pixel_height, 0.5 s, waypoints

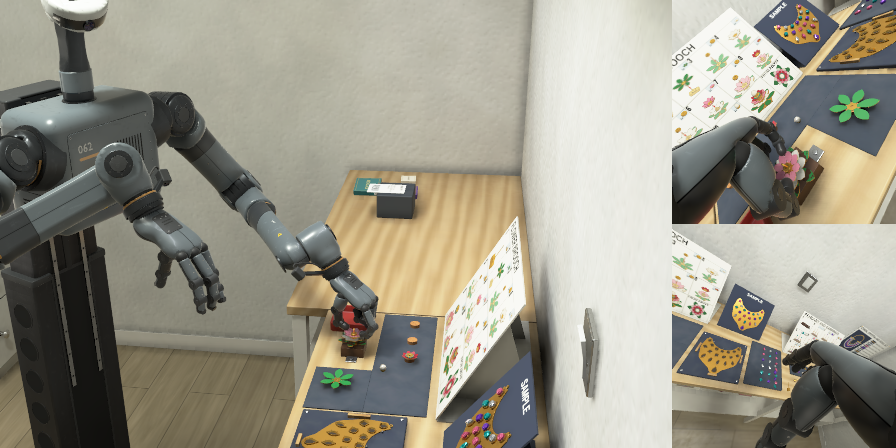R -251 611 1215, 0 100 0, 84 0 -55, 96, tips 17 -13 122, 29 106 123, 6 107 125, -18 107 121. L 27 930 1621, -1 100 1, -86 -1 51, 18, tips 17 -22 108, 26 -69 109, 6 -44 70, -13 -41 62. Base. Camera 967, -1 38 92, 100 2 0

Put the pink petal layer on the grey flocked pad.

R186288356 L363321064500499500497t501499499i500502499m500500500r500500500 B500500500
